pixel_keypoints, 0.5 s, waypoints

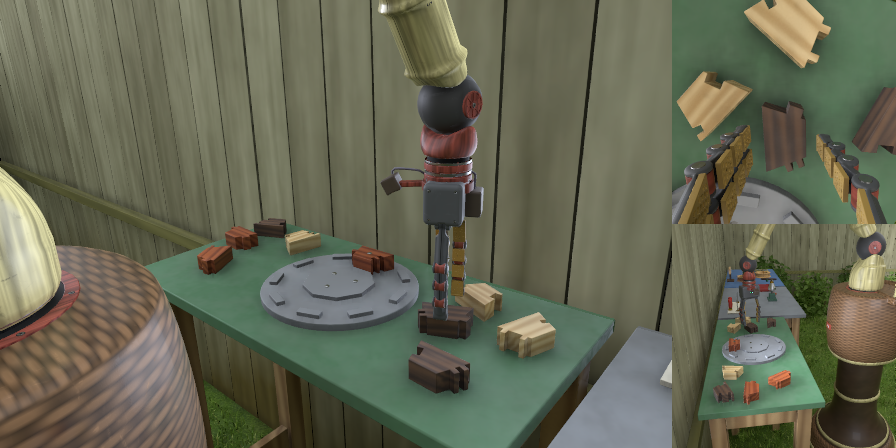R 161 104 766, 5 94 33, -34 32 -88, 68. Base. Camera 416, -5 -94 -33

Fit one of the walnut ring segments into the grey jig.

R608514510610612495603641526 B501500500
